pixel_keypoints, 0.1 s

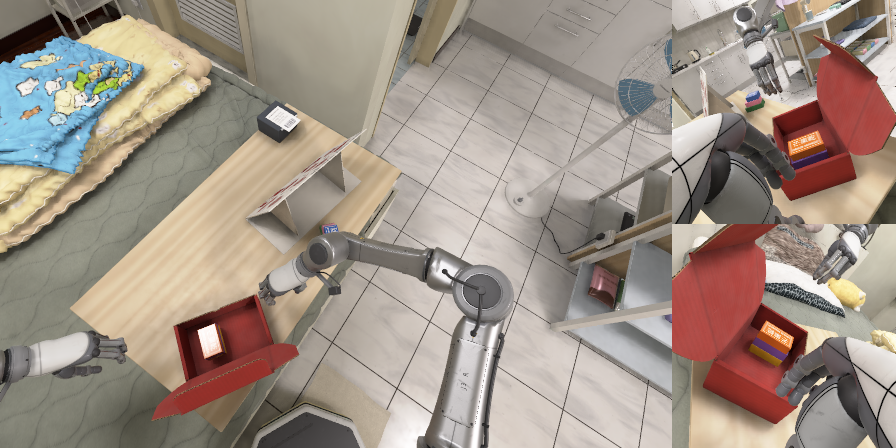R -140 197 871, -12 48 87, -94 23 -25, 56, tips 13 15 134, 25 87 136, 7 87 135, -11 88 131. L -521 317 718, 10 53 84, -84 50 -22, 35, tips 14 -25 134, 25 -76 136, 7 -77 135, -10 -44 71. Base. Camera 1140, 11 -42 -90

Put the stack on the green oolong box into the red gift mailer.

R467557529479574527451585526t500500500i500500500m500500500r500501500 L229691501262715501283696499t500500500m500500500r500500500 B500500500
